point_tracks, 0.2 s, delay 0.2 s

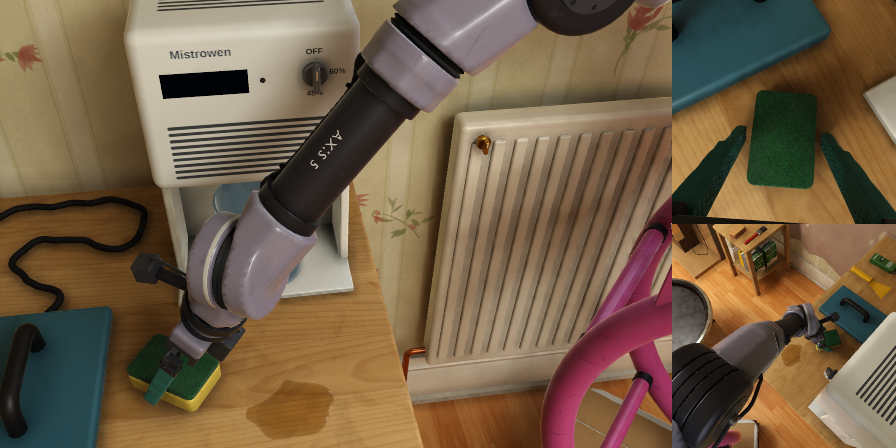R -192 171 831, -42 54 73, 43 -59 69, 80. Camera 1447, 1 -75 -66
0: (203.7, 321.3, 0.743)
1: (150.0, 397.0, 0.796)
2: (198.8, 336.1, 0.865)

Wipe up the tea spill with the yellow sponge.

0: (202.0, 323.4, 0.747)
1: (148.3, 398.6, 0.800)
2: (197.0, 337.9, 0.869)
